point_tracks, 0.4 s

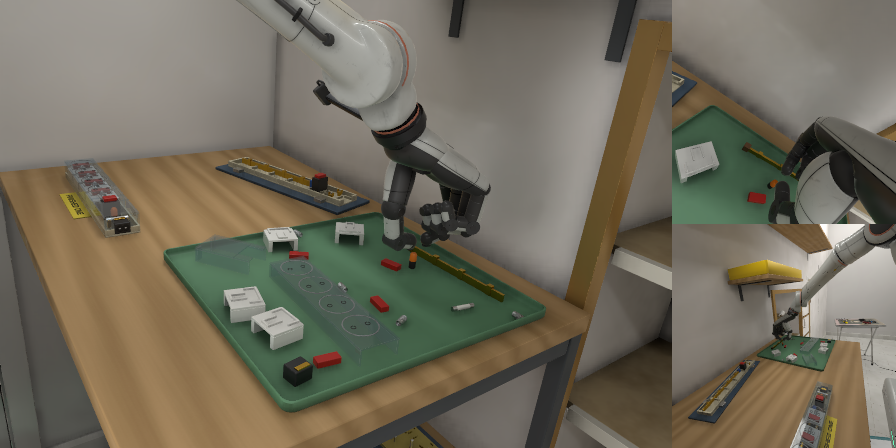R 116 36 794, -8 92 39, 85 -14 51, 2, tips 25 50 154, 25 84 157, 9 62 105, -14 57 94, -30 55 85. Camera 365, 8 -92 -38
0: (430.2, 166.7, 0.748)
1: (411.5, 249.6, 0.788)
2: (423.7, 247.0, 0.800)
3: (0.025, 0.050, 0.154)
4: (0.025, 0.084, 0.157)
5: (0.009, 0.062, 0.105)
6: (-0.014, 0.057, 0.094)
7: (-0.030, 0.055, 0.085)

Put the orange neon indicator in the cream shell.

0: (426.9, 177.1, 0.756)
1: (408.4, 258.5, 0.797)
2: (420.4, 255.9, 0.808)
3: (0.025, 0.049, 0.154)
4: (0.026, 0.084, 0.157)
5: (0.009, 0.062, 0.104)
7: (-0.030, 0.056, 0.085)
